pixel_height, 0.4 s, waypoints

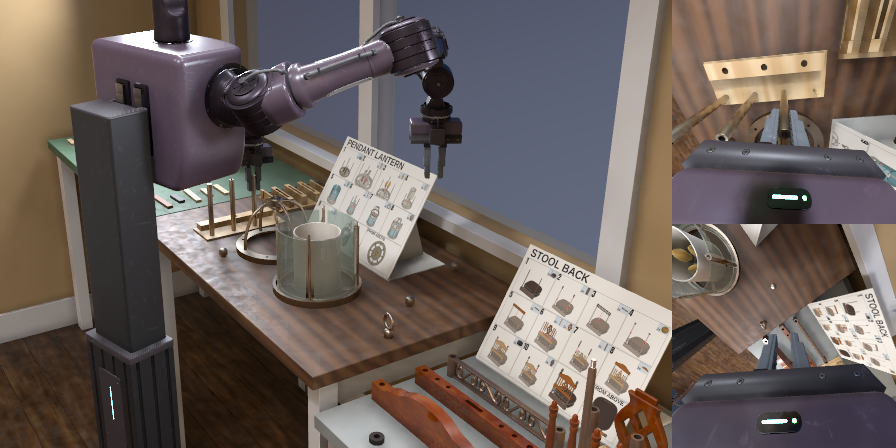R 219 622 1814, 0 100 0, 100 0 1, 18. L -241 856 2368, 0 100 0, 92 0 38, 14. Base. Camera 990, 0 38 92, 100 0 0

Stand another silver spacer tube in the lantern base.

R433171368500500500500 L253178158500500500487 B500500500
